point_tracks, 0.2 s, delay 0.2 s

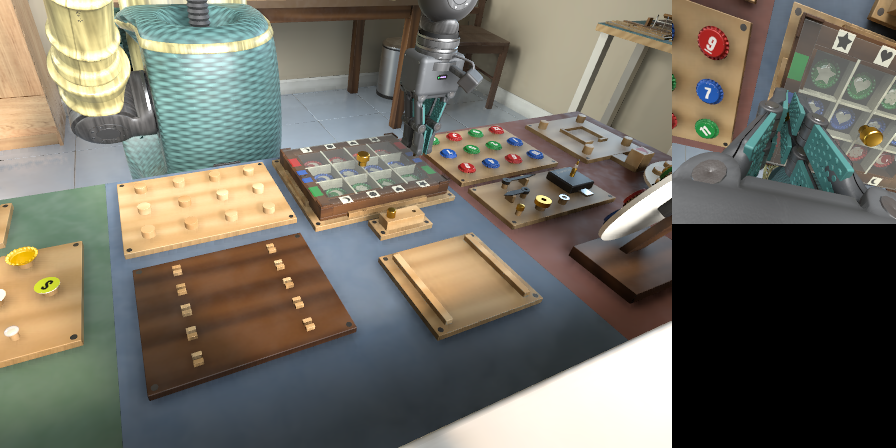R 141 -146 737, -7 79 61, -91 20 -37, 5. Camera 381, 7 -79 -61
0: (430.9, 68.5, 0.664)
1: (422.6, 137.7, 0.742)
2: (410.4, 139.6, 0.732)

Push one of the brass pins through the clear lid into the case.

0: (429.9, 72.3, 0.668)
1: (420.6, 141.1, 0.744)
2: (410.9, 142.6, 0.737)
